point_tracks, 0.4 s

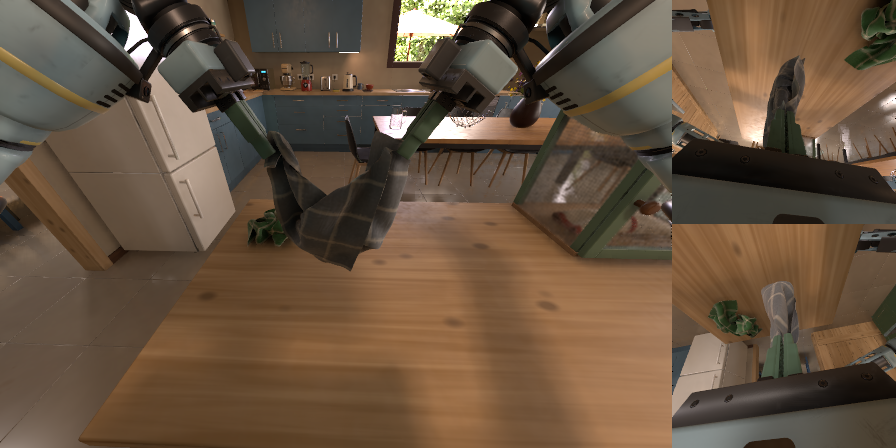R 100 -109 317, -51 70 50, 0 58 -82, 2. L -101 -110 321, 50 72 49, 1 -57 82, 2. Base. Head 0 35. Camera 1213, 0 -82 -57
0: (475.0, 55.3, 0.258)
1: (403.4, 144.0, 0.326)
2: (407.4, 148.7, 0.308)
10: (198.0, 56.0, 0.263)
11: (266.5, 144.3, 0.330)
12: (262.5, 148.6, 0.312)
base: (0.000, 0.000, 0.000)
head: (0.000, 0.610)

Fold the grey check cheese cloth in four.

0: (495.7, 58.7, 0.259)
1: (416.2, 143.4, 0.325)
2: (420.8, 147.9, 0.307)
10: (177.3, 59.4, 0.264)
11: (253.9, 143.8, 0.328)
12: (249.5, 147.8, 0.312)
